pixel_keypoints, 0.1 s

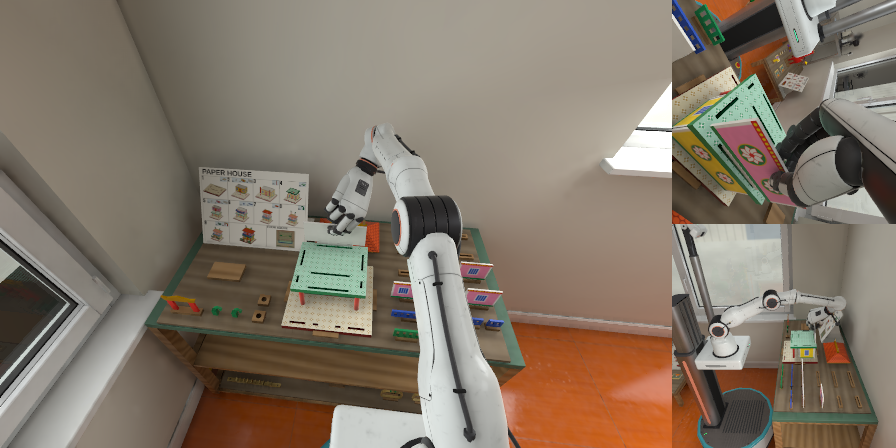R -2 8 898, -54 55 64, -8 72 -69, 1, tips 21 56 176, 34 78 178, 8 77 178, -14 61 80, -31 59 72. Base. Camera 1615, 0 -72 -70

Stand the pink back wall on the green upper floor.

R521469502499501498498505505t501517494i498493497m499489495r500500500l501500501 B500500500
